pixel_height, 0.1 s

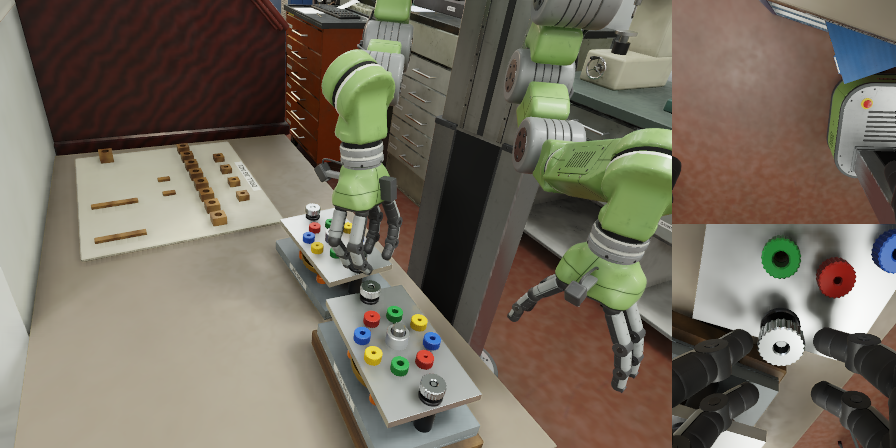R 77 418 576, 14 98 -12, 65 0 76, 35, tips 19 -25 146, 18 25 147, -18 25 146, -18 -24 147. L 351 447 449, 0 100 0, -64 0 77, 126, tips 18 74 147, 18 -74 147, -18 -74 147, -18 74 147. Base. Camera 520, 4 53 84, 100 -7 0

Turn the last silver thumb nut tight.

R368252102500442500501t500500500i500500500m500499500r500500500 L569338072 B500500500
